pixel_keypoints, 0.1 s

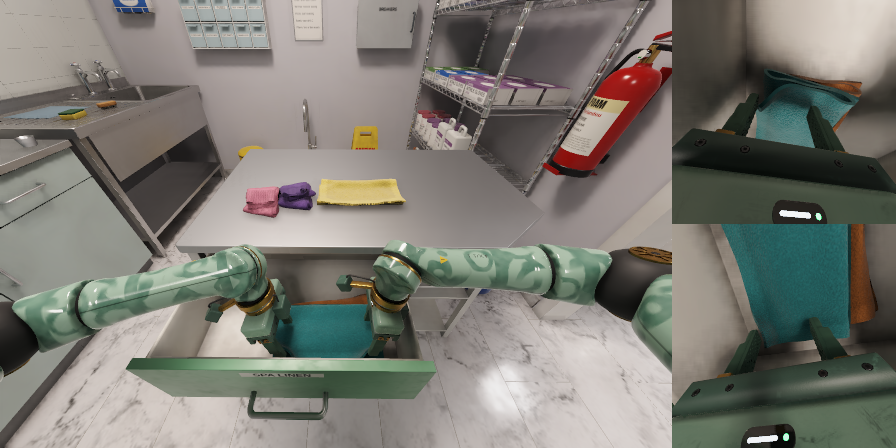R 78 240 495, -15 81 57, 0 -58 82, 66. L -115 244 492, 24 80 55, 0 -57 82, 66. Base. Head 0 40. Camera 1223, 0 -77 -64

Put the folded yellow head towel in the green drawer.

R549610500537687506532636495 L424614500450639495443691506 B500500500
